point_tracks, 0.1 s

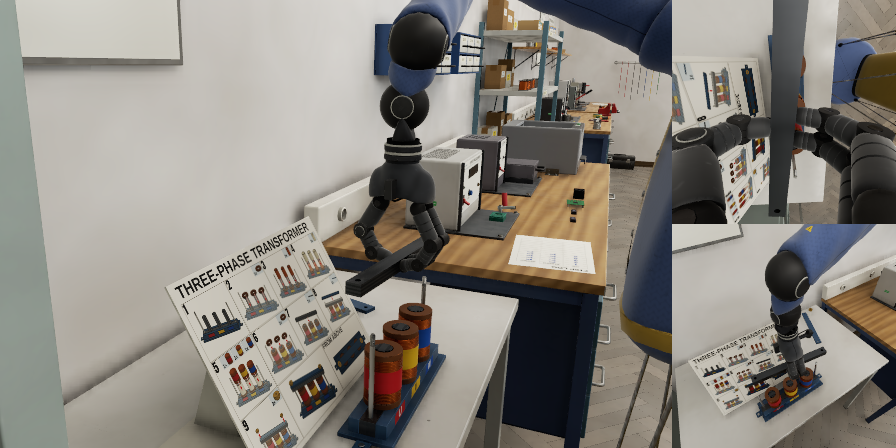R 105 69 1007, -1 97 26, 85 14 -50, 20, tips 0 -23 158, 15 19 160, -15 19 160. Base. Camera 551, 1 -97 -26
0: (400.3, 194.4, 0.976)
1: (387.2, 262.3, 1.017)
2: (408.7, 266.5, 0.997)
3: (0.000, -0.023, 0.158)
4: (0.015, 0.019, 0.160)
5: (-0.015, 0.019, 0.160)
base: (0.000, 0.000, 0.000)

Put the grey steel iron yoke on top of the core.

0: (404.4, 207.9, 0.957)
1: (394.5, 277.7, 0.993)
2: (408.8, 280.0, 0.983)
3: (0.000, -0.007, 0.149)
4: (0.015, 0.004, 0.153)
5: (-0.015, 0.003, 0.152)
